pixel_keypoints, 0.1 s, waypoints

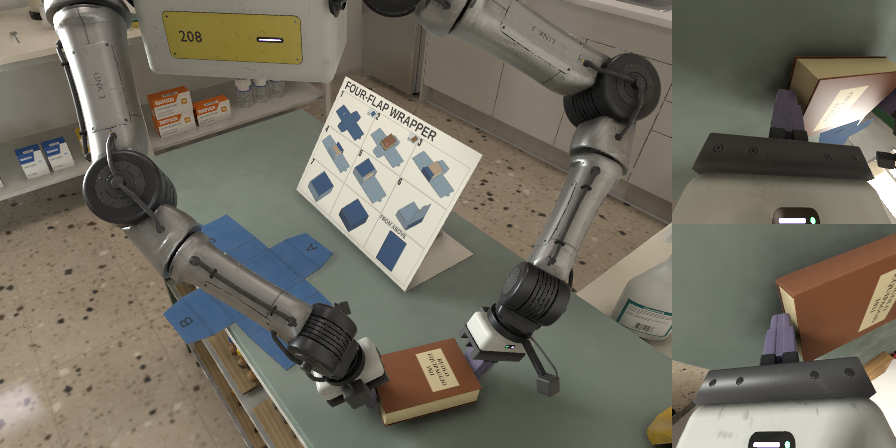R 51 265 760, 40 65 65, 89 -45 -9, 0. L 222 234 793, -38 77 52, -89 -16 -42, 0. Base. Camera 719, -1 -77 -64

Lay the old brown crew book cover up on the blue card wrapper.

R507687495532744495544736495 L672634492624707491633709491 B499500500
